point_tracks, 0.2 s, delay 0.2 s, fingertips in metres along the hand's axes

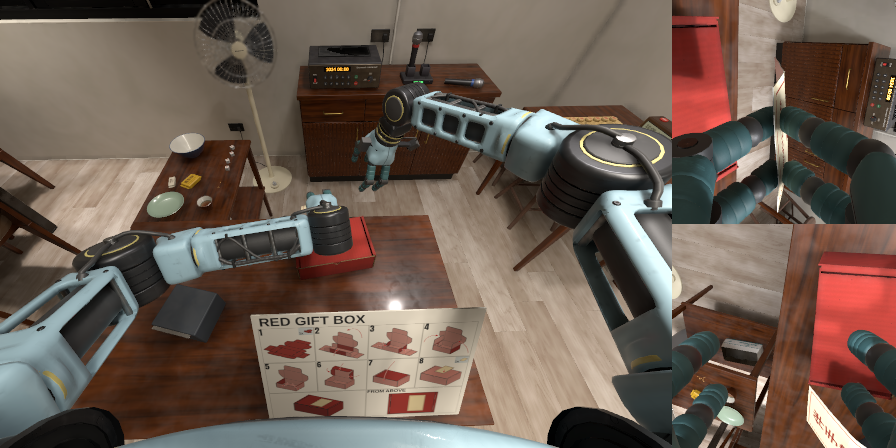R 76 -136 677, -25 40 88, 18 92 -36, 74, tips 18 -45 131, 19 45 131, -19 45 131, -19 -45 131. L -42 -41 627, -15 -23 96, -9 -97 -24, 0, tips 19 3 130, 19 -7 131, -19 -6 130, -19 5 129. Base. Head 0 53. Camera 724, 0 -60 -80
0: (383.1, 140.2, 0.571)
1: (360.2, 156.6, 0.693)
2: (368.1, 186.8, 0.660)
3 thumb: (0.018, -0.045, 0.131)
4 index: (0.019, 0.045, 0.131)
5 middle: (-0.019, 0.045, 0.131)
6 ring: (-0.019, -0.045, 0.131)
10: (323.1, 216.1, 0.512)
11: (317.5, 202.1, 0.625)
12: (318.4, 210.2, 0.630)
13 thumb: (0.019, 0.003, 0.130)
14 index: (0.019, -0.007, 0.131)
15 middle: (-0.019, -0.006, 0.130)
16 ring: (-0.019, 0.005, 0.129)
base: (0.000, 0.000, 0.000)
head: (-0.001, 0.921)

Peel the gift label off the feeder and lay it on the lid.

0: (383.3, 140.2, 0.571)
1: (360.4, 156.6, 0.693)
2: (368.3, 186.9, 0.659)
3 thumb: (0.019, -0.045, 0.131)
10: (352.3, 213.3, 0.514)
11: (341.3, 199.0, 0.626)
12: (342.2, 207.1, 0.632)
13 thumb: (0.019, -0.004, 0.127)
14 index: (0.019, 0.015, 0.117)
15 middle: (-0.019, 0.010, 0.120)
16 ring: (-0.019, -0.003, 0.125)
head: (-0.002, 0.921)
